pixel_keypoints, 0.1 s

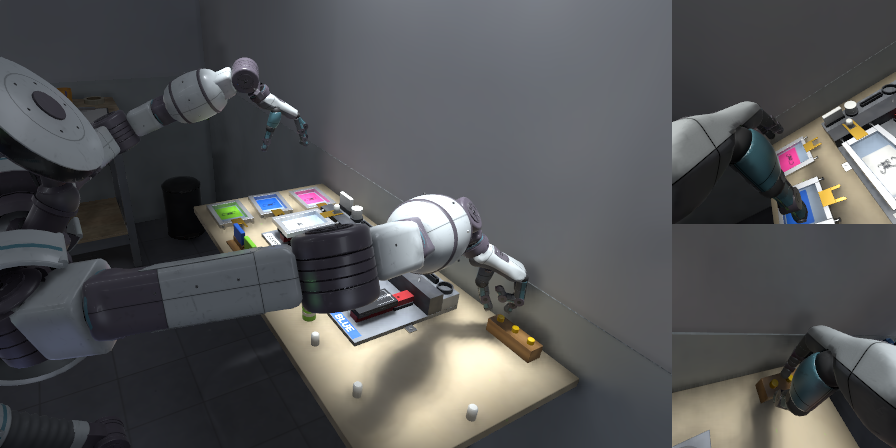R 386 192 1115, 3 89 45, 96 10 -25, 12, tips 21 35 153, 23 80 155, 8 54 93. L -169 -265 1553, -3 88 47, -86 21 -46, 119, tips 22 14 152, 30 -130 154, 6 -130 154. Base. Camera 1616, 4 -88 -46

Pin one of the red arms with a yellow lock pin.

R670561506656623506672627505t500500500i500500500m500500500 L448325500 B500500500
